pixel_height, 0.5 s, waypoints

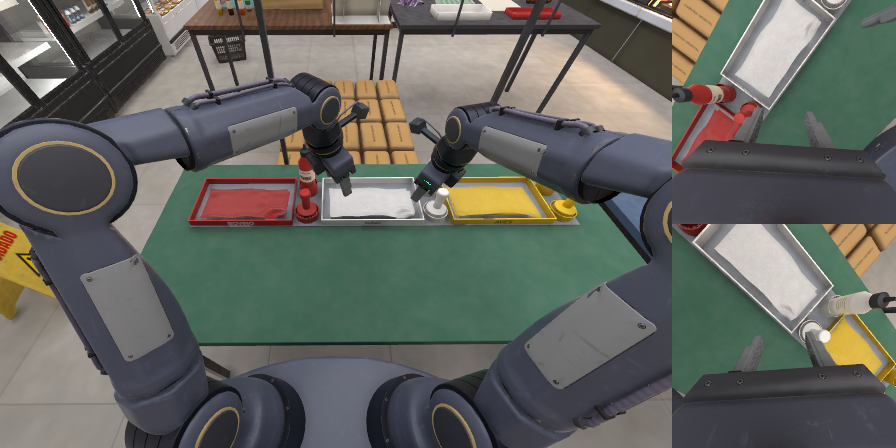R 213 459 471, -5 94 34, 65 -22 72, 60. L 6 430 462, 19 96 22, 53 9 -84, 60. Base. Head 0 52. Camera 648, 0 79 61, 100 0 0

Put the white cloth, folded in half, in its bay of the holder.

R429176231489535520500 L338175238493491492500 B500500500 E499500
